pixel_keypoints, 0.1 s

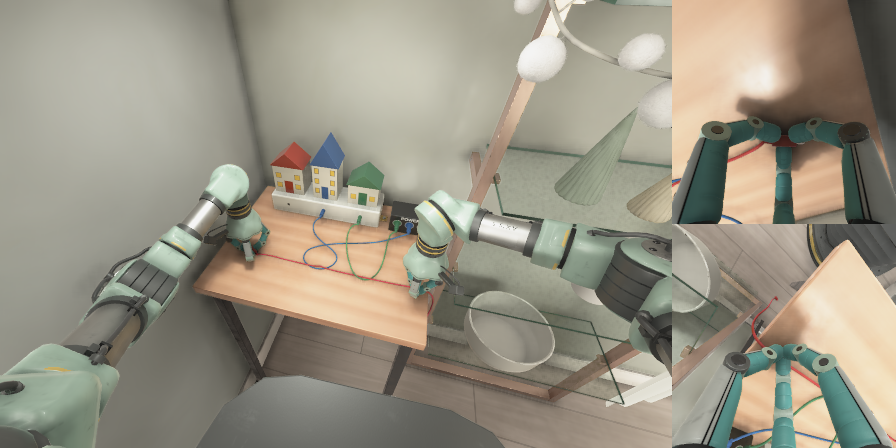R 195 157 690, 1 73 68, -100 -4 6, 0, tips 0 -9 147, 6 3 148, -6 2 148. L -235 79 802, 1 73 69, -97 -17 19, 13, tips 0 14 132, 13 -5 131, -13 -8 132. Base. Head 12 43. Camera 612, 0 -73 -69

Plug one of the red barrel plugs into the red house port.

R589550511t500509495i487493492m512494493 L406494502413540500419541503t500498499i496500498m505503497 B500500500
